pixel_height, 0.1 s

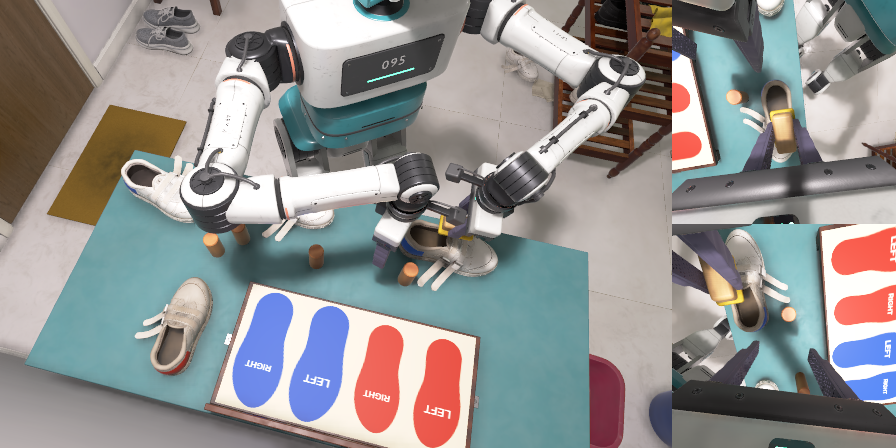R 140 812 324, 1 100 0, -51 0 -86, 91. L 282 813 368, -8 99 13, 21 -11 97, 33. Base. Camera 961, 3 91 41, 100 -3 0

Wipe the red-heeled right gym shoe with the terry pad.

R361254146500519501500 L429215135491502494467 B500500500
